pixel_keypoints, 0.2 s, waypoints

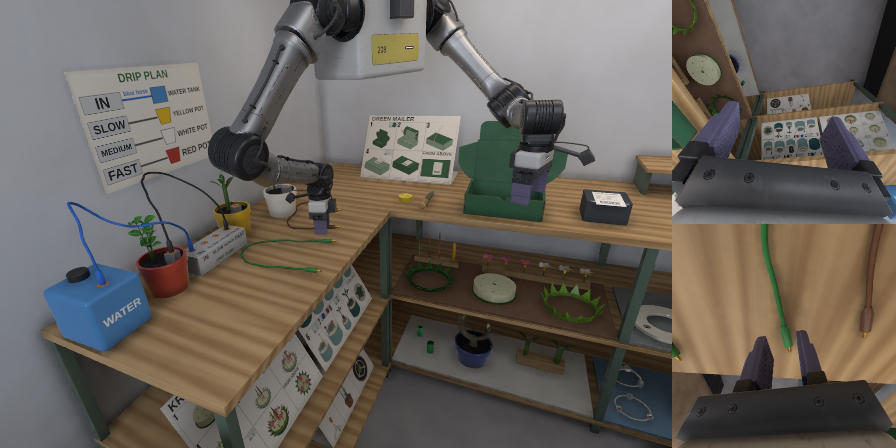R -43 12 1185, 7 91 41, 17 -42 89, 30. L 455 -74 889, 6 91 41, -70 34 -63, 94. Camera 551, -6 -91 -41

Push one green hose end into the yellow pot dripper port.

R483463510485521510488510509 L698376500681462500699442500
